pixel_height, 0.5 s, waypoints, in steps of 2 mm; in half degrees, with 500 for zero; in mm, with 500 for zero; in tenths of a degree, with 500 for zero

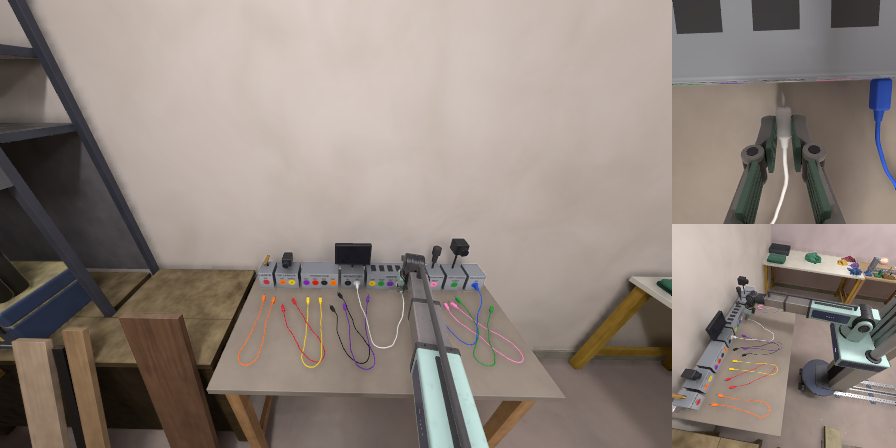R 301 798 774, 0 95 32, 100 0 -1, 13. Base. Camera 1691, 0 50 86, 100 0 0

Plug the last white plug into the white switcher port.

R400286447500500500487 B500500500
